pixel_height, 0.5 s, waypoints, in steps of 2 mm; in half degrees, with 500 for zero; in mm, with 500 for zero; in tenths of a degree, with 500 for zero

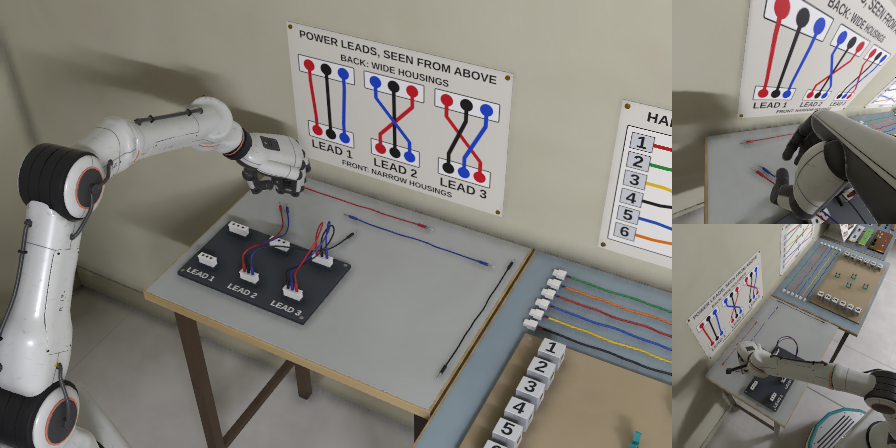R -193 1162 1522, -6 97 22, 96 0 28, 5, tips 24 47 155, 25 86 157, 9 62 105, -14 57 94, -30 56 85. Base. Camera 2030, -4 64 77, 100 6 0

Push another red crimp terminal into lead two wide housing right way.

R279197401519516504499t499500500i500500500m500500500r500500500l500500500 B500500500
